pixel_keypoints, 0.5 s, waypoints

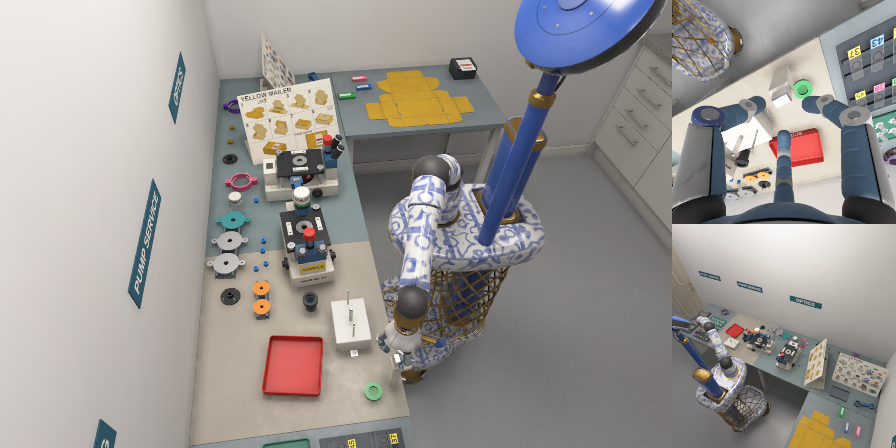R 167 341 1159, -1 66 75, -76 49 -44, 46, tips 0 -32 147, 27 16 147, -27 16 147. Base. Camera 2093, 0 -66 -75

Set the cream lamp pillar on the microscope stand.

R564677550568694547550719545t500500500i500500500m500500500 B500500500
